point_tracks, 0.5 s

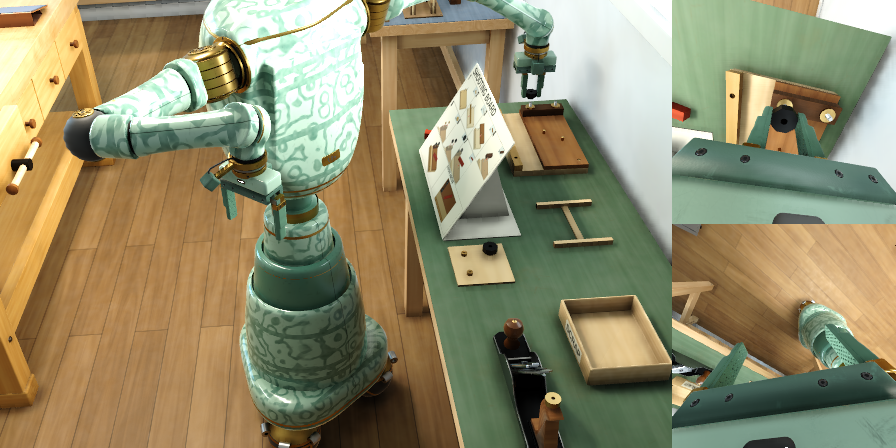R -152 -3 1461, 3 80 60, -81 -33 48, 110. L 571 -385 2258, 4 80 59, 100 -4 -1, 32. Base. Camera 1157, -4 -80 -59
0: (248.2, 167.9, 1.389)
1: (281.5, 232.7, 1.430)
2: (229.0, 210.4, 1.493)
10: (534.7, 53.2, 2.187)
11: (539.1, 91.1, 2.258)
12: (521.2, 92.0, 2.258)
base: (0.000, 0.000, 0.000)

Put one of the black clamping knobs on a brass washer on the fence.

0: (248.2, 168.1, 1.389)
1: (281.5, 232.8, 1.430)
2: (229.0, 210.5, 1.492)
10: (534.9, 56.4, 2.193)
11: (537.6, 94.2, 2.264)
12: (523.2, 94.9, 2.264)
